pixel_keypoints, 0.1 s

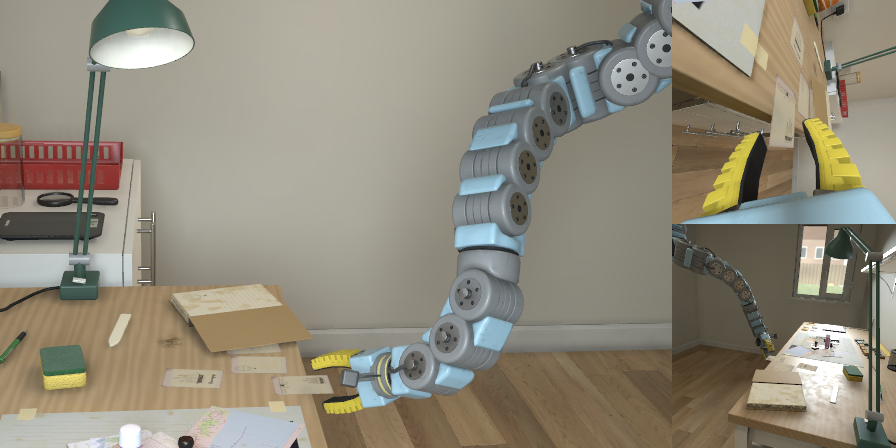R -18 255 1648, -71 20 67, -28 -96 -2, 50. Base. Camera 741, 5 -95 -30

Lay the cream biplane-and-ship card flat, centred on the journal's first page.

R543724500493765500482706500 B500500500
